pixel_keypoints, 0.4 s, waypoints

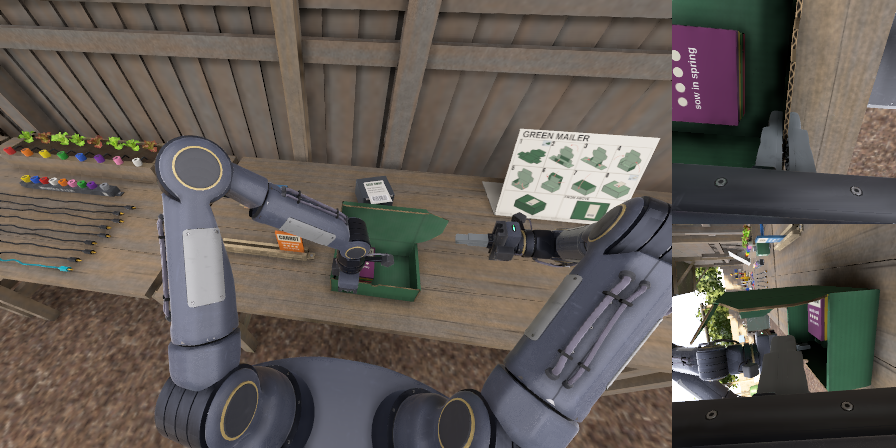R 331 40 667, -93 -5 36, 25 63 74, 0. L 35 173 706, 0 64 77, -14 76 -64, 2. Base. Head 8 50. Camera 701, 0 -64 -77

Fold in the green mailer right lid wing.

R656503596608505587608513591 L513558506511595509512588501 B500500500 E500500
